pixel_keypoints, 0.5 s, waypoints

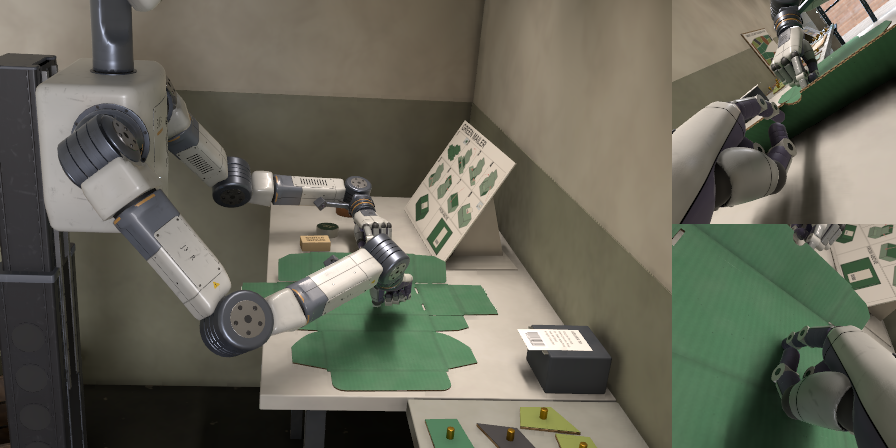R 100 189 1636, 5 89 45, 16 -46 88, 0, tips 32 78 94, 29 111 122, 5 40 64, -10 38 59, -22 38 55. L 82 88 1880, 10 97 -22, -24 24 94, 0, tips 33 -78 94, 30 -113 118, 5 -40 64, -10 -37 59, -21 -37 54. Base. Camera 745, 5 -94 -35

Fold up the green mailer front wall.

R545564503546644501547636501i501496501m500500500r500500500l500500500 L531479475535555475538553475t500500500i500495498m500500500r500500500l500500500 B500499500
